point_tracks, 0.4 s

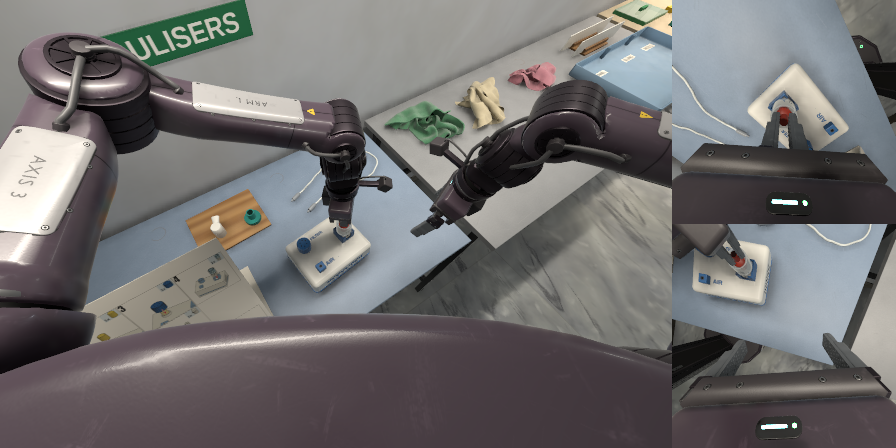R 206 -27 567, -22 32 92, 59 -71 39, 110. L 22 -13 654, 6 49 87, -15 87 -48, 12. Base. Camera 1525, 0 -48 -88
0: (466.7, 185.7, 0.457)
1: (415.2, 232.1, 0.542)
2: (441.7, 191.1, 0.592)
10: (341.9, 189.5, 0.550)
11: (342.9, 223.4, 0.647)
12: (344.6, 212.7, 0.662)
base: (0.000, 0.000, 0.000)

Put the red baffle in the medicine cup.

0: (466.6, 185.6, 0.457)
1: (415.2, 232.1, 0.542)
2: (441.7, 191.0, 0.593)
10: (341.5, 189.9, 0.551)
11: (342.2, 225.6, 0.646)
12: (344.5, 211.3, 0.666)
